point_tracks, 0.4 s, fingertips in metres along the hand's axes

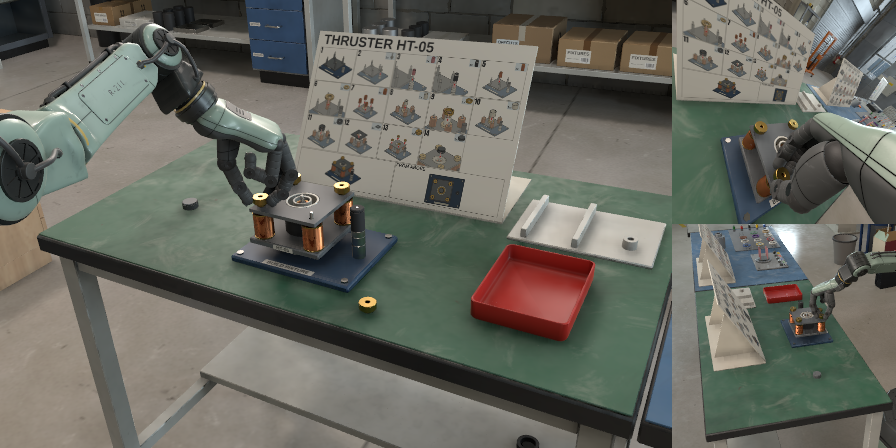R -119 -47 1057, 5 87 48, 98 -13 12, 15, tips 20 40 148, 31 72 150, 9 76 150, -13 51 68. Base. Camera 565, -5 -88 -47
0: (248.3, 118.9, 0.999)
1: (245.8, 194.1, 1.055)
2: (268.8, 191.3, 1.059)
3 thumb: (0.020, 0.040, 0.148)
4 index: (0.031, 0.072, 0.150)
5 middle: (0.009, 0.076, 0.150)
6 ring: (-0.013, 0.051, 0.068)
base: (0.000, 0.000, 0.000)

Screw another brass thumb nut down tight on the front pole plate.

0: (248.7, 118.7, 1.000)
1: (252.0, 191.8, 1.061)
2: (263.1, 194.1, 1.052)
3 thumb: (0.021, 0.054, 0.144)
4 index: (0.029, 0.064, 0.147)
5 middle: (0.008, 0.065, 0.146)
